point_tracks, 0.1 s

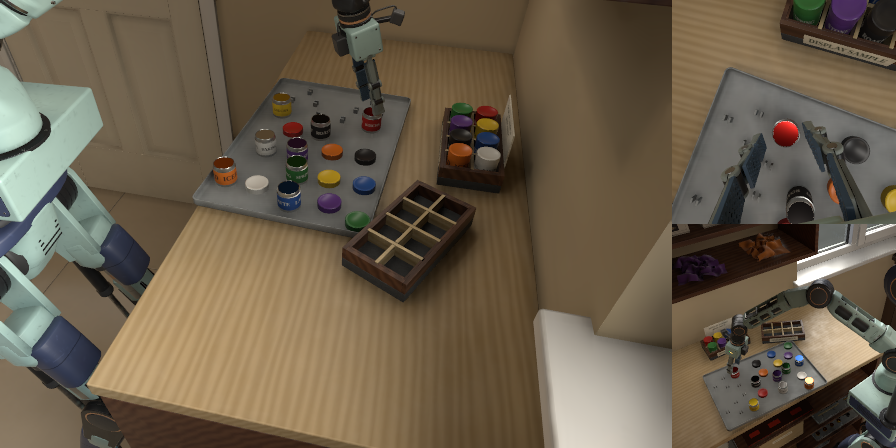R 77 -276 1102, 21 65 73, 36 64 -68, 56. Base. Camera 637, 3 -73 -69
0: (360.3, 47.6, 1.014)
1: (363.1, 89.0, 1.127)
2: (377.2, 105.5, 1.076)
base: (0.000, 0.000, 0.000)

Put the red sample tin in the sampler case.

0: (360.9, 48.3, 1.014)
1: (363.1, 89.6, 1.127)
2: (377.7, 106.1, 1.077)
base: (0.000, 0.000, 0.001)
